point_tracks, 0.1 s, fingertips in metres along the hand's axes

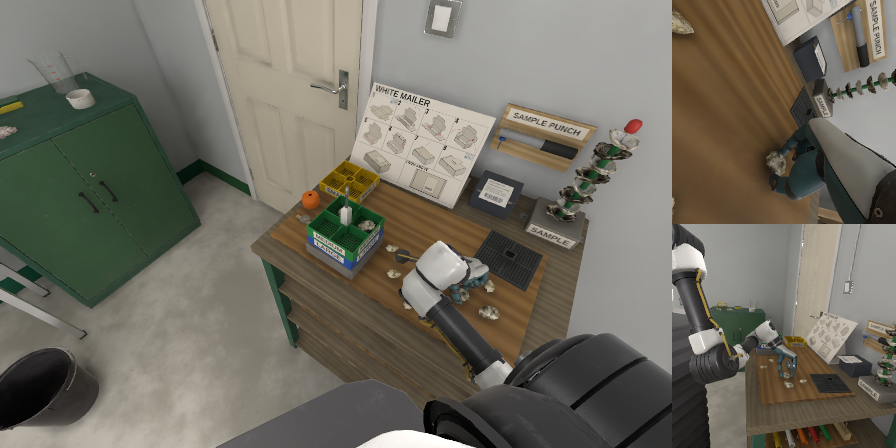R 311 166 737, 31 79 53, 59 -59 55, 19, tips 15 21 125, 15 66 126, 6 43 74, -10 40 66, -21 39 59. Base. Head -24 49. Camera 694, 0 -66 -76
0: (457.3, 254.7, 0.674)
1: (458.9, 296.5, 0.727)
2: (464.6, 285.1, 0.748)
3 thumb: (0.015, 0.021, 0.125)
4 index: (0.015, 0.066, 0.126)
5 middle: (0.006, 0.043, 0.074)
6 ring: (-0.010, 0.040, 0.066)
7 little: (-0.021, 0.039, 0.059)
base: (0.000, 0.000, 0.000)
head: (-0.419, 0.854)

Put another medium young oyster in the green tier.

0: (457.3, 254.7, 0.674)
1: (460.1, 294.1, 0.731)
2: (463.5, 287.3, 0.744)
3 thumb: (0.015, 0.022, 0.125)
4 index: (0.015, 0.064, 0.126)
5 middle: (0.006, 0.044, 0.075)
7 little: (-0.022, 0.039, 0.059)
